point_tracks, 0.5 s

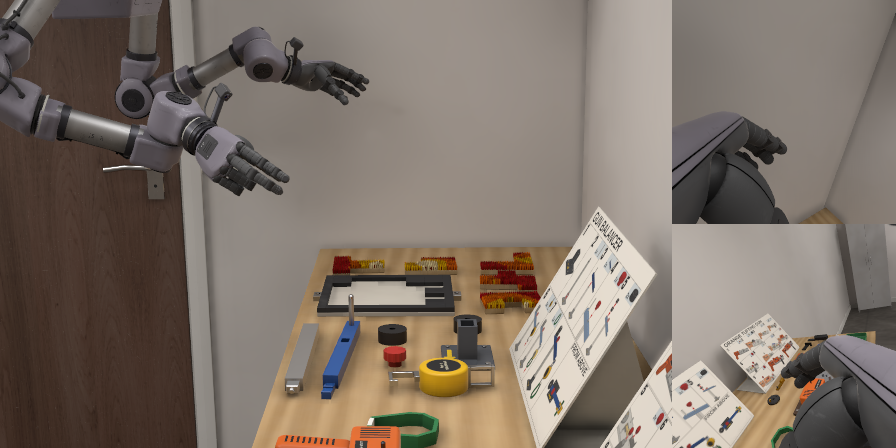R -92 -71 1612, 83 54 13, 7 14 -99, 96, tips 15 -12 123, 26 105 124, 5 106 125, -11 40 66, -27 37 60. L 39 -299 2314, 81 58 -6, -37 43 -82, 96, tips 15 12 123, 26 -105 124, 5 -106 125, -16 -106 122, -40 -102 103. Base. Camera 650, -3 -97 -23
0: (212.3, 136.0, 1.597)
1: (276.4, 174.6, 1.670)
2: (277.2, 181.6, 1.555)
3: (0.015, -0.012, 0.123)
4: (0.026, 0.105, 0.124)
5: (0.005, 0.106, 0.125)
6: (-0.011, 0.040, 0.066)
7: (-0.027, 0.037, 0.060)
10: (309.4, 60.4, 2.321)
11: (342.9, 99.3, 2.266)
12: (361.2, 82.8, 2.362)
13: (0.015, 0.012, 0.123)
14: (0.026, -0.105, 0.124)
15: (0.005, -0.106, 0.125)
16: (-0.016, -0.106, 0.122)
17: (-0.040, -0.102, 0.103)
base: (0.000, 0.000, 0.000)

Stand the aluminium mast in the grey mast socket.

0: (212.3, 136.0, 1.597)
1: (276.3, 174.7, 1.670)
2: (277.1, 181.6, 1.555)
10: (309.4, 60.6, 2.322)
11: (342.9, 99.4, 2.267)
12: (361.2, 82.9, 2.362)
base: (0.044, -0.020, 0.000)
